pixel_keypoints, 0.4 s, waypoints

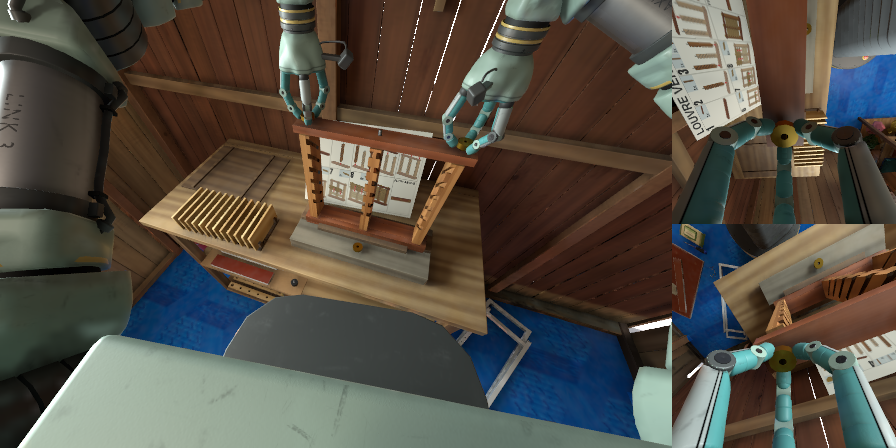R 257 -164 444, 0 61 79, -29 -76 58, 24, tips 0 -21 146, 17 10 146, -18 10 146. L -65 -251 511, 0 60 80, 14 79 -60, 24, tips 0 20 146, 18 -10 146, -17 -10 146. Base. Camera 668, 0 -60 -80

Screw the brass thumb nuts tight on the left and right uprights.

R665269495635380506623368486t500501500i498499499m502498499 L464235491472337501469328484t500498499i498502499m502501499 B500499501
